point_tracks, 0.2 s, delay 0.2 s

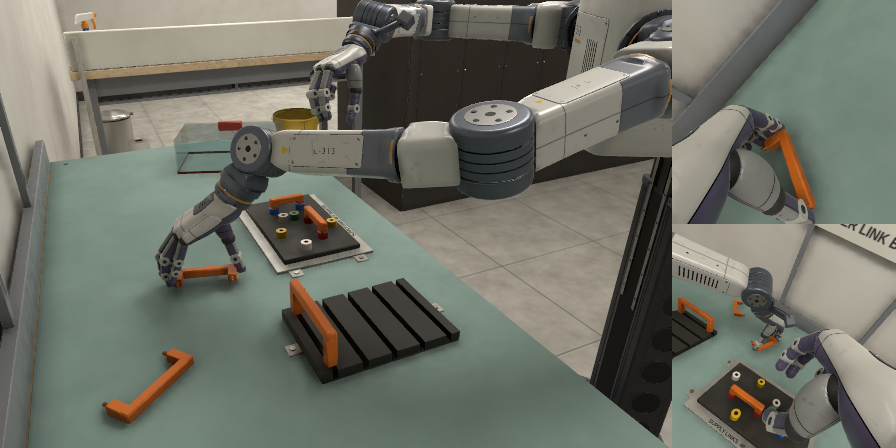R 3 -200 981, -1 100 6, -77 3 -64, 45, tips 15 17 124, 24 77 125, 6 76 125, -10 40 66, -21 39 60. L -210 71 859, 1 89 46, 99 -8 14, 95, tips 15 8 124, 21 -103 125, 4 -102 126, -13 -99 122, -27 -94 107. Base. Camera 470, -1 -90 -44
0: (337.6, 47.4, 0.974)
1: (350.0, 115.7, 1.001)
2: (322.9, 112.1, 0.960)
3: (0.015, 0.017, 0.124)
4: (0.024, 0.077, 0.125)
5: (0.006, 0.076, 0.125)
6: (-0.010, 0.040, 0.066)
7: (-0.021, 0.039, 0.060)
10: (195.0, 199.5, 0.804)
11: (240.9, 264.0, 0.867)
12: (167.8, 270.8, 0.851)
13: (0.015, 0.008, 0.124)
14: (0.021, -0.103, 0.125)
15: (0.004, -0.102, 0.126)
16: (-0.013, -0.099, 0.122)
17: (-0.027, -0.094, 0.107)
base: (0.000, 0.000, 0.000)

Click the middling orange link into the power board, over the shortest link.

0: (338.0, 47.4, 0.974)
1: (350.4, 115.6, 1.002)
2: (323.3, 112.0, 0.960)
3: (0.015, 0.016, 0.124)
4: (0.023, 0.076, 0.125)
5: (0.006, 0.077, 0.125)
7: (-0.022, 0.039, 0.059)
10: (217.5, 168.5, 0.805)
11: (273.7, 218.3, 0.880)
12: (216.3, 228.5, 0.895)
13: (0.016, -0.022, 0.128)
14: (0.020, -0.083, 0.129)
15: (0.004, -0.093, 0.126)
16: (-0.013, -0.096, 0.122)
17: (-0.028, -0.097, 0.106)
